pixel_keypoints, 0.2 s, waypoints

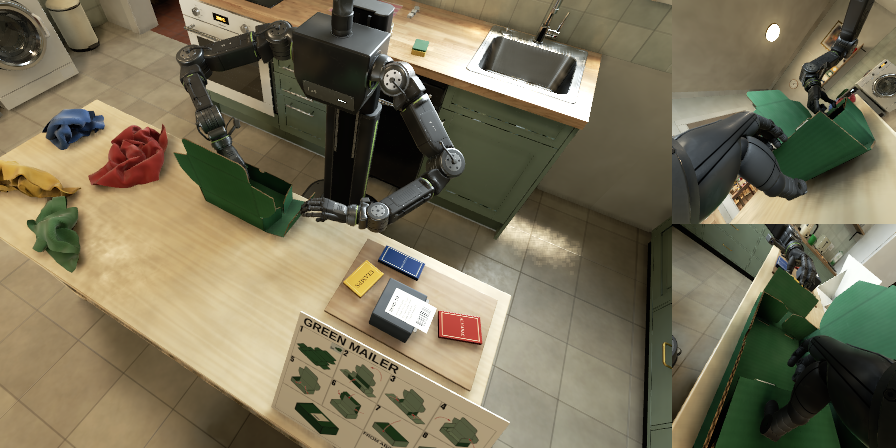R -316 -156 1180, -7 57 82, 64 65 -41, 34, tips 15 6 92, 13 69 91, 5 37 62, -8 34 56, -18 33 50. L -74 -33 1091, -78 27 56, 61 54 58, 55, tips 13 -6 105, 17 -74 105, 3 -74 106, -10 -74 102, -23 -76 91. Base. Camera 1769, 5 -59 -81

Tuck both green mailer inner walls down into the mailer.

R398392508400423508410440505t500499502i501500500m500500500r500500499l499500499 L501471528476495520463476523t500492500i500503500m500499500r500504500l500504500 B500500500
